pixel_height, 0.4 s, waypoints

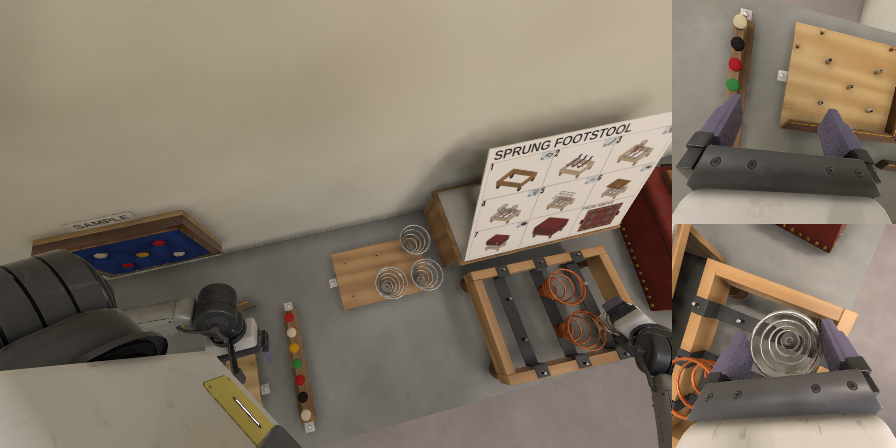R 648 704 36, 46 79 41, 66 0 -75, 83. L -198 733 -46, 14 82 -55, -97 0 -24, 94. Base. Camera 873, 0 94 35, 100 0 0

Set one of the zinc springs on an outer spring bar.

R630319168500500500511 L244359139 B500500500
